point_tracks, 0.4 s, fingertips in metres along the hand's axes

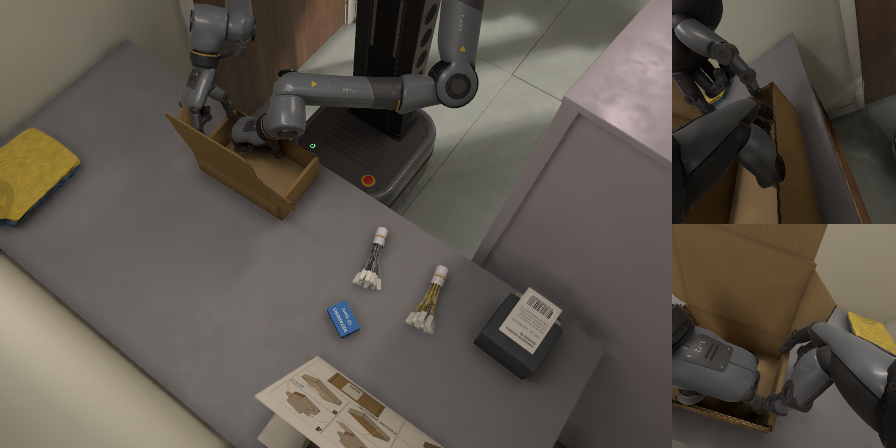R -270 -221 1284, 26 61 75, -64 69 -33, 45, tips 15 4 122, 27 88 125, 6 43 76, -13 40 67. L -193 -183 1353, -1 41 91, 94 32 -13, 66, tips 17 10 121, 28 -100 125, 6 -44 75, -13 -40 67. Base. Camera 1146, 1 -45 -89
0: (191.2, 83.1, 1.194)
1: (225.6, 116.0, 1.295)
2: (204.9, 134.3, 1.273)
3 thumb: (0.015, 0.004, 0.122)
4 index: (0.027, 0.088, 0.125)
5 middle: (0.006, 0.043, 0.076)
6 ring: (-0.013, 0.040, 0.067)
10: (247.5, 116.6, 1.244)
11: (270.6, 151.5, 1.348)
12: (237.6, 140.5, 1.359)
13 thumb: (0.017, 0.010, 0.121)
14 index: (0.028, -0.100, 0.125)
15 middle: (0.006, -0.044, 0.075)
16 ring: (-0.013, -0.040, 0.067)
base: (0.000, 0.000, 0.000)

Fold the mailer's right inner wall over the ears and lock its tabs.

0: (192.6, 91.5, 1.209)
1: (225.8, 122.3, 1.313)
2: (205.5, 141.0, 1.291)
3 thumb: (0.011, 0.004, 0.123)
4 index: (0.027, 0.089, 0.124)
5 middle: (0.006, 0.043, 0.075)
10: (247.9, 120.4, 1.251)
11: (268.3, 153.5, 1.355)
12: (241.2, 144.6, 1.365)
13 thumb: (0.019, 0.008, 0.122)
14 index: (0.027, -0.090, 0.127)
